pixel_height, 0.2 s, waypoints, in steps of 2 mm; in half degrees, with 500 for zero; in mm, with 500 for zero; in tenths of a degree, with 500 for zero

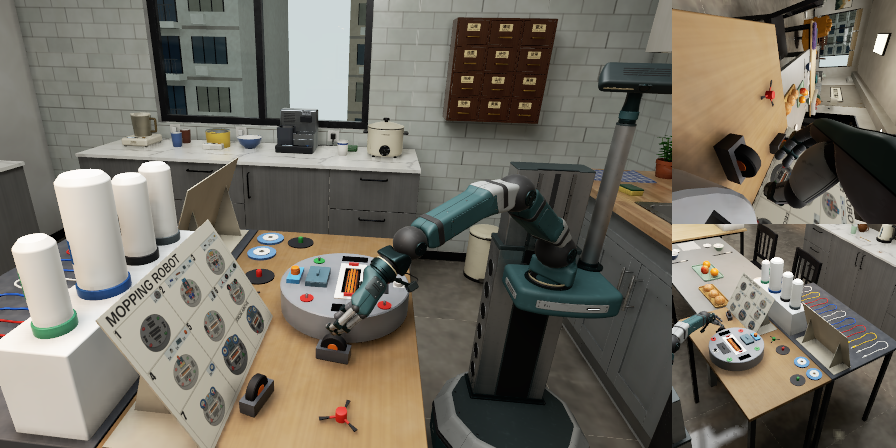R 13 538 774, -69 70 18, -25 0 -97, 32, tips 15 23 124, 24 71 126, 7 70 125. Base. Camera 1495, 1 37 93, 100 -2 0

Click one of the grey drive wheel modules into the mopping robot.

R336326472500500500499t500500500i500500500m500500500 B500500500
